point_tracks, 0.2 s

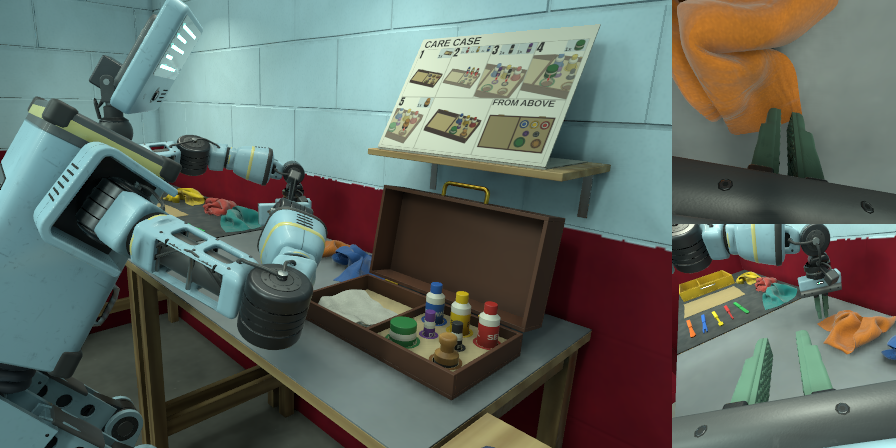R -141 -35 1177, -24 -12 96, 97 -4 24, 24. L -139 38 1582, -2 97 26, -98 4 -21, 8. Base. Camera 477, 3 -97 -25
0: (284.3, 213.6, 1.062)
1: (268.3, 209.0, 1.172)
2: (286.2, 208.5, 1.182)
10: (292.2, 198.8, 1.551)
11: (288.1, 234.8, 1.579)
12: (296.7, 234.5, 1.585)
base: (0.000, 0.000, 0.000)

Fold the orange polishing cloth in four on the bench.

0: (284.3, 213.6, 1.062)
1: (268.3, 209.0, 1.172)
2: (286.2, 208.5, 1.183)
10: (292.5, 198.9, 1.552)
11: (287.5, 235.1, 1.579)
12: (297.8, 234.4, 1.588)
